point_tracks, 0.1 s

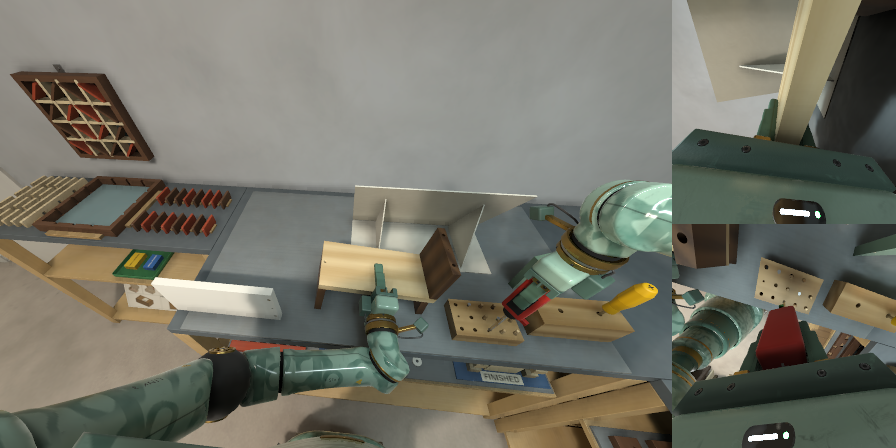R 359 132 441, -1 69 72, 91 -30 30, 42. L 103 120 607, 5 -72 69, -16 68 72, 18. Base. Head 5 46. Camera 626, 0 -70 -72
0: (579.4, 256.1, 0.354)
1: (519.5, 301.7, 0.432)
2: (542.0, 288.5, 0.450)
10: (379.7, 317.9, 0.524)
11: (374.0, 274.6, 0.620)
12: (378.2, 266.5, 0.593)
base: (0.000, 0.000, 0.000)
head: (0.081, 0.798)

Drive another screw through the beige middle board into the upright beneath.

0: (581.9, 253.7, 0.351)
1: (522.9, 298.8, 0.430)
2: (541.8, 287.9, 0.445)
10: (379.5, 317.9, 0.524)
11: (374.7, 272.5, 0.613)
12: (377.0, 268.3, 0.599)
base: (0.000, 0.000, 0.001)
